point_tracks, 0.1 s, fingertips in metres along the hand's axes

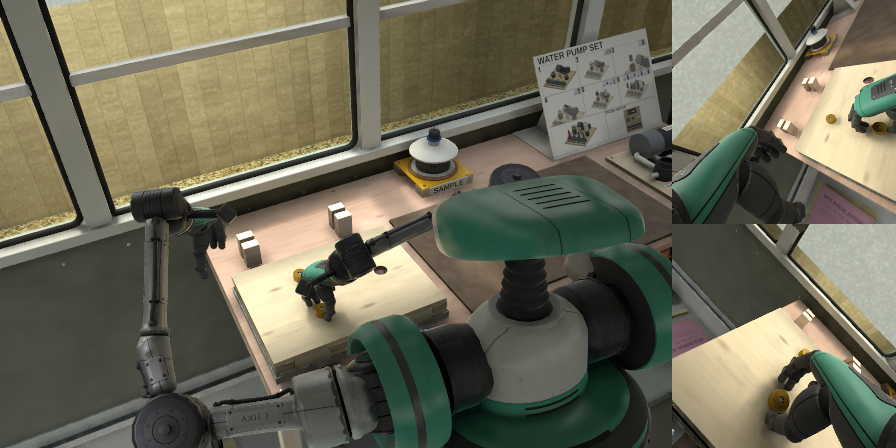R -30 169 1238, 6 79 61, -61 -45 65, 39, tips 19 20 125, 23 77 126, 6 72 125, -10 41 64, -22 40 57. L -231 62 1133, 6 79 61, -16 61 -78, 70, tips 15 -4 124, 21 -89 126, 4 -90 125, -13 -90 122, -28 -92 108. Base. Camera 950, -6 -79 -60
0: (315.2, 261.7, 1.165)
1: (328.8, 314.5, 1.218)
2: (311.4, 298.7, 1.257)
3 thumb: (0.019, 0.020, 0.125)
4 index: (0.023, 0.077, 0.126)
5 middle: (0.006, 0.072, 0.125)
6 ring: (-0.010, 0.041, 0.064)
7 little: (-0.022, 0.040, 0.057)
10: (198.0, 204.1, 1.060)
11: (202.6, 272.9, 1.098)
12: (217.9, 241.2, 1.168)
13 thumb: (0.015, -0.004, 0.124)
14 index: (0.021, -0.089, 0.126)
15 middle: (0.004, -0.090, 0.125)
16 ring: (-0.013, -0.090, 0.122)
17 little: (-0.028, -0.092, 0.108)
base: (0.000, 0.000, 0.000)

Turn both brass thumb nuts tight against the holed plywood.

0: (315.4, 261.9, 1.167)
1: (331.7, 310.4, 1.229)
2: (308.7, 303.0, 1.250)
3 thumb: (0.016, 0.027, 0.124)
4 index: (0.023, 0.073, 0.125)
5 middle: (0.006, 0.070, 0.125)
6 ring: (-0.010, 0.040, 0.065)
7 little: (-0.021, 0.039, 0.059)
10: (198.2, 203.9, 1.060)
11: (202.7, 272.7, 1.098)
12: (218.0, 240.9, 1.168)
15 middle: (0.004, -0.090, 0.126)
